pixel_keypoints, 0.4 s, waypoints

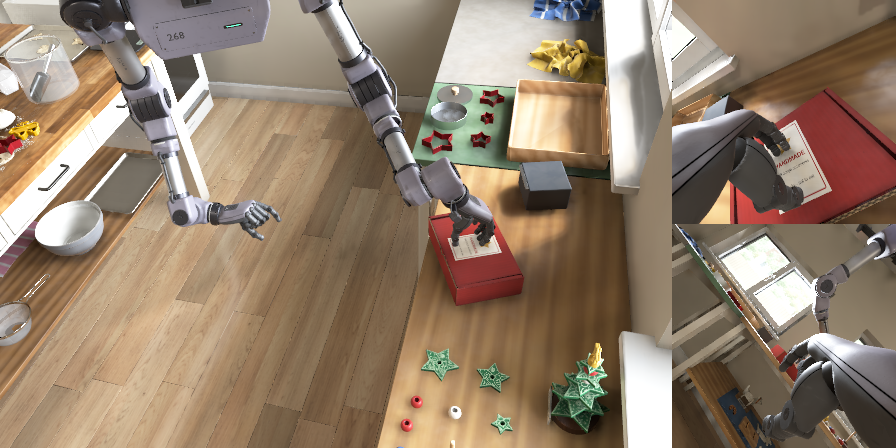R -194 12 1652, 74 62 25, 66 -62 -42, 41, tips 15 8 124, 24 85 125, 5 44 74, -11 40 66, -27 38 60. L 327 41 1413, -7 73 68, -98 9 -20, 52, tips 15 -13 124, 23 -79 125, 5 -80 125, -14 -80 121, -35 -80 109. Base. Camera 1138, -10 -70 -70

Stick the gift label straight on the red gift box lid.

R399465500424516501439494499t500500500i500499500m500500500r500500500l500500500 L644470503617527502646523503t500500500i501497501m500499501r500500500l499500500 B500500500
